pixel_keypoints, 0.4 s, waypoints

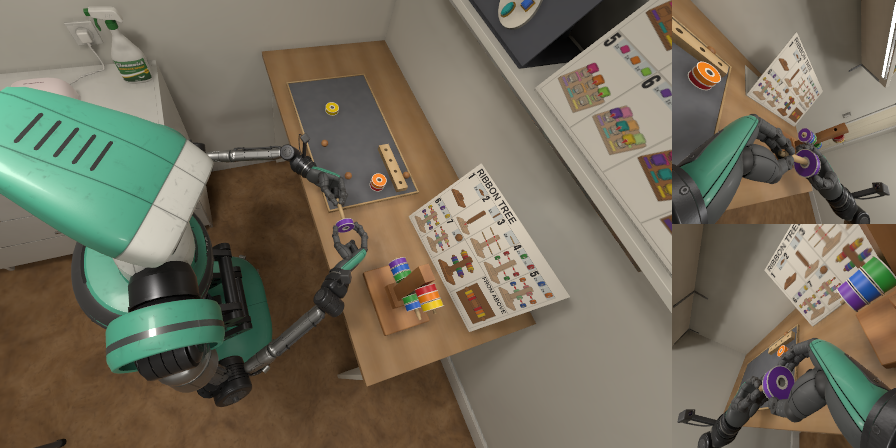R 30 14 920, -27 -86 43, 91 -8 40, 46, tips 15 15 124, 24 76 125, 6 77 125, -10 43 56, -22 42 51. L 3 -66 960, 24 87 -42, -92 7 -39, 0, tips 17 -41 123, 24 -54 125, 5 -55 124, -10 -43 56, -22 -42 51. Base. Camera 1783, 13 -42 -90

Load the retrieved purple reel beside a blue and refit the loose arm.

R523568495502511499519509492t501513498i498494499m500492498r500500500l501499501 L491418500t500485494i497509497m500508496r500500500l500500500 B500500500
